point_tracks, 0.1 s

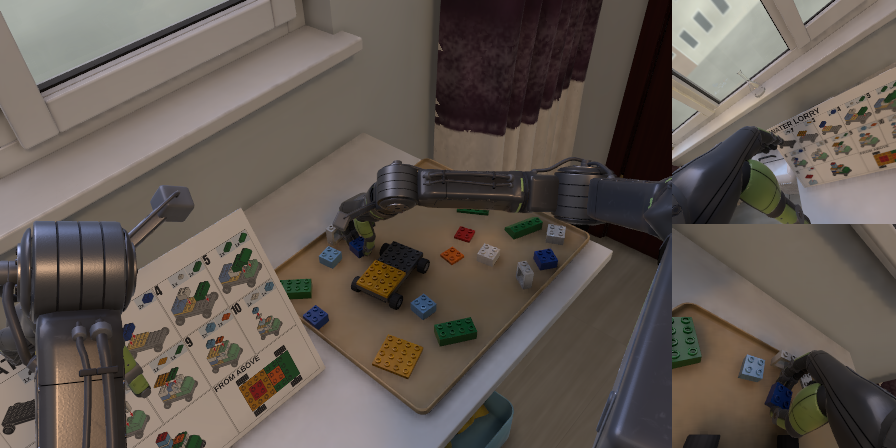R 46 38 1155, 10 74 67, -56 -51 65, 26, tips 15 27 124, 24 67 125, 7 67 125, -10 40 63, -21 39 57. L -232 133 583, 10 73 67, 84 30 -45, 96, tips 15 12 123, 21 -106 124, 4 -106 125, -13 -107 122, -28 -104 102. Base. Camera 835, -9 -73 -67
0: (354.3, 195.1, 1.075)
1: (366.0, 249.2, 1.140)
2: (352.1, 236.5, 1.170)
3: (0.015, 0.027, 0.124)
4: (0.024, 0.067, 0.125)
5: (0.007, 0.067, 0.125)
6: (-0.010, 0.040, 0.063)
7: (-0.021, 0.039, 0.057)
10: (44.5, 276.5, 0.502)
11: (137.8, 384.6, 0.557)
12: (58.9, 336.2, 0.609)
13: (0.015, 0.012, 0.123)
14: (0.021, -0.106, 0.124)
15: (0.004, -0.106, 0.125)
16: (-0.013, -0.107, 0.122)
17: (-0.028, -0.104, 0.102)
base: (0.000, 0.000, 0.000)

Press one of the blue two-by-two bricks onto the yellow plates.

0: (354.3, 195.1, 1.074)
1: (363.7, 247.1, 1.145)
2: (354.3, 238.6, 1.165)
3: (0.019, 0.062, 0.109)
4: (0.021, 0.048, 0.119)
5: (0.005, 0.051, 0.118)
6: (-0.010, 0.040, 0.061)
7: (-0.020, 0.039, 0.055)
10: (44.6, 276.5, 0.502)
11: (137.8, 384.6, 0.557)
12: (58.9, 336.1, 0.609)
